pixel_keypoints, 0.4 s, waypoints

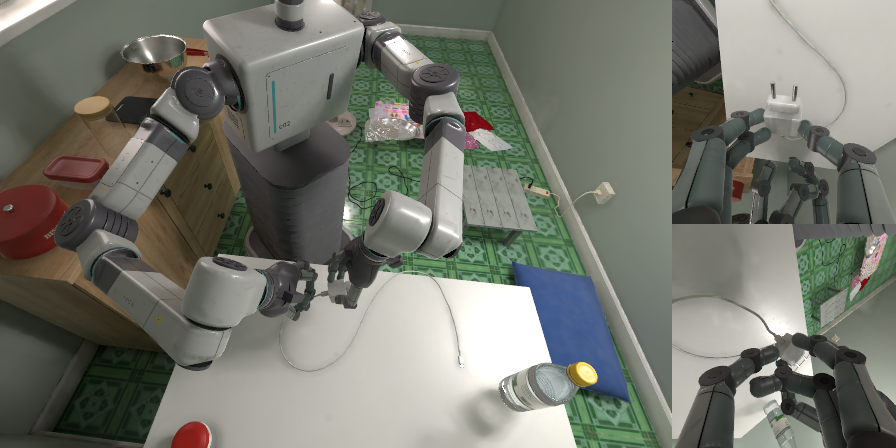R -48 130 606, 44 19 88, 30 -95 6, 0, tips 0 -14 140, 12 16 146, -12 -21 107. L 5 131 631, -37 58 72, 12 80 -58, 30, tips 0 23 144, 12 -26 147, -12 -22 146. Camera 697, 3 -59 -80

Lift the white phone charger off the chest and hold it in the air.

R439596500474605499477587500t500500501i500500500m500500499 L528553509502606515500583500t500474489i500526491m500519493
